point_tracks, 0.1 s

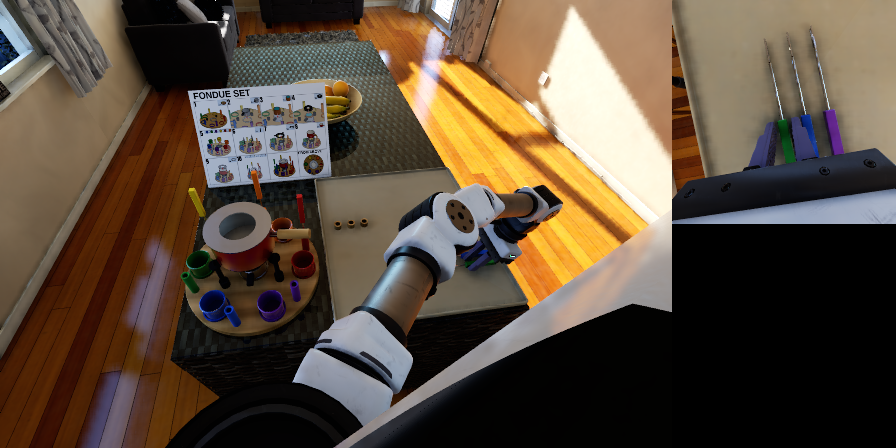R 361 101 811, -37 65 67, -14 -75 65, 22. Base. Camera 1434, 0 -65 -76
0: (503.6, 232.7, 0.731)
1: (473.9, 267.6, 0.798)
2: (467.2, 254.6, 0.825)
base: (0.000, 0.000, 0.000)

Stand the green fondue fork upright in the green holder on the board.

0: (503.5, 232.8, 0.731)
1: (472.0, 264.2, 0.805)
2: (468.8, 257.9, 0.818)
